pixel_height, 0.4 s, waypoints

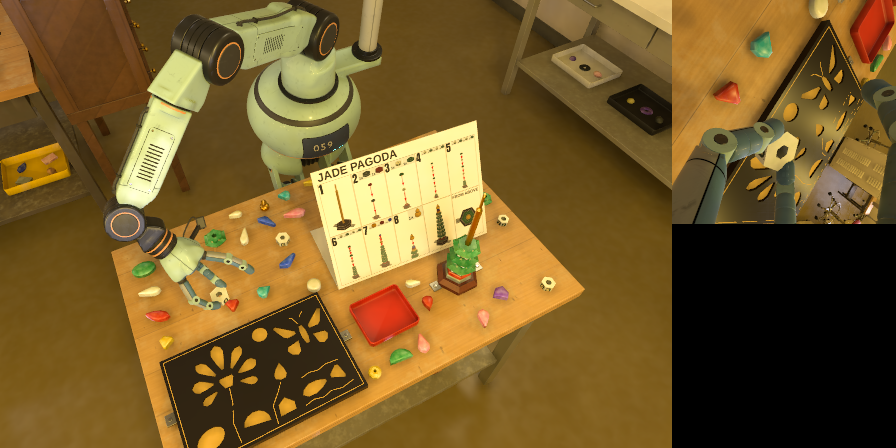R -260 911 529, 59 80 -13, 48 -48 -73, 68, tips 0 -9 146, 66 38 147, -34 22 149. Base. Camera 1029, -1 79 61, 100 2 0

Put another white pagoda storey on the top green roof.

R279260201500480499485t500506497i500500500m510493498 B500500500
